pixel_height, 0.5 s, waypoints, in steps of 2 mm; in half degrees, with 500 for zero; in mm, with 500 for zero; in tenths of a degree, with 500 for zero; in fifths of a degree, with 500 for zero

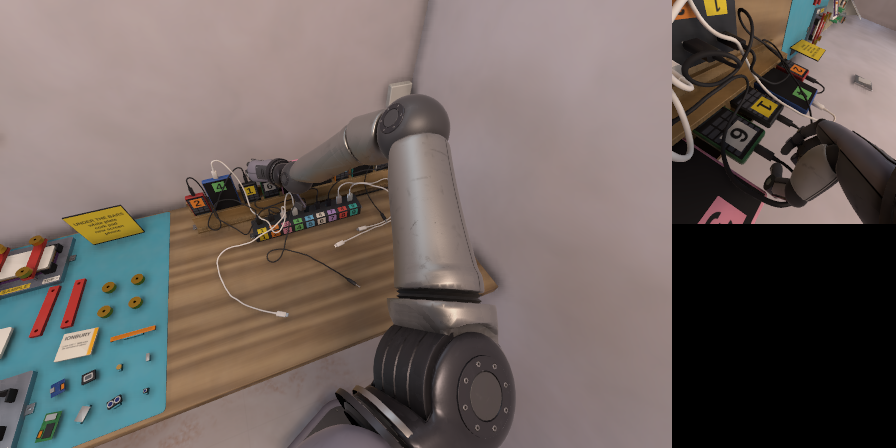R -195 484 584, -9 46 89, -99 0 -10, 7, tips 15 25 91, 15 53 91, 6 37 62, -8 33 56. Base. Head -45 51. Camera 1486, 0 78 63, 100 0 0

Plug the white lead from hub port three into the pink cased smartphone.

R262184507491490493502t500498500i500502500m500500500r500500500 B500500500 E501500
